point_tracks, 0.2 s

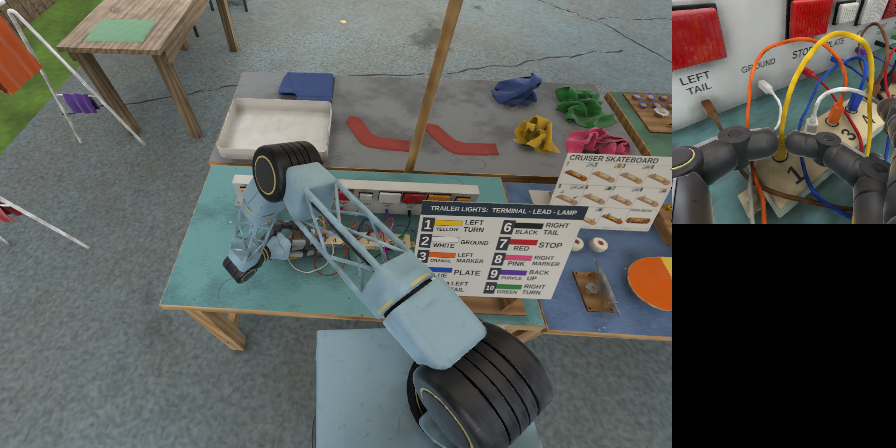R -128 20 1187, 62 -41 67, 75 56 -35, 4, tips 0 -17 158, 30 94 176, 0 11 161, -30 95 176. Base. Head -2 57. Camera 1912, 0 -55 -83
0: (276.7, 242.8, 1.107)
1: (298.4, 226.5, 1.192)
2: (303.0, 230.1, 1.183)
3: (0.000, -0.017, 0.158)
4: (0.030, 0.094, 0.176)
5: (0.000, 0.011, 0.161)
6: (-0.030, 0.095, 0.176)
base: (0.000, 0.000, 0.000)
head: (-0.027, 0.988)

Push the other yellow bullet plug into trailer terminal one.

0: (276.9, 242.8, 1.112)
1: (298.9, 226.9, 1.196)
2: (302.7, 230.0, 1.188)
3: (0.000, -0.006, 0.152)
5: (0.000, -0.007, 0.150)
head: (-0.029, 0.987)
